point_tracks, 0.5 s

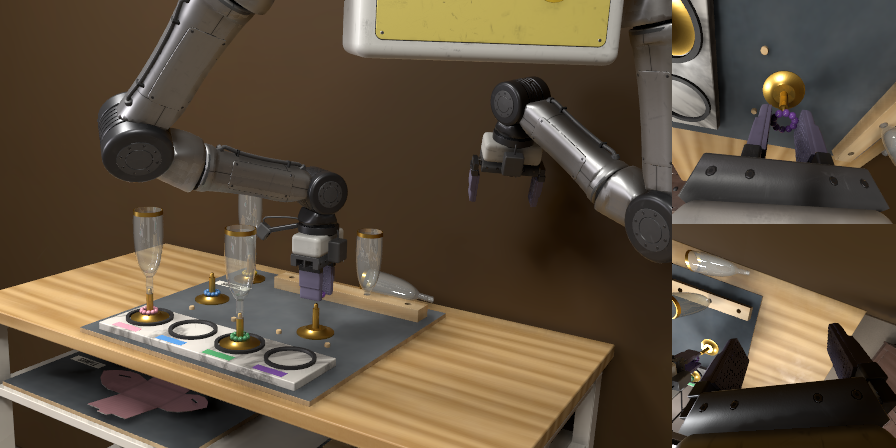R 292 -53 1392, -6 86 51, 99 9 -4, 94. L -33 112 1367, -3 97 23, 45 -19 87, 30. Base. Camera 1379, 3 -97 -23
0: (513.9, 129.5, 1.331)
1: (469.3, 189.6, 1.394)
2: (534.7, 195.5, 1.389)
10: (317.8, 220.4, 1.339)
11: (322.4, 284.5, 1.389)
12: (308.8, 292.2, 1.345)
base: (0.000, 0.000, 0.000)

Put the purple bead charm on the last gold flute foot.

10: (316.7, 245.7, 1.350)
11: (321.3, 308.9, 1.397)
12: (309.1, 316.6, 1.358)
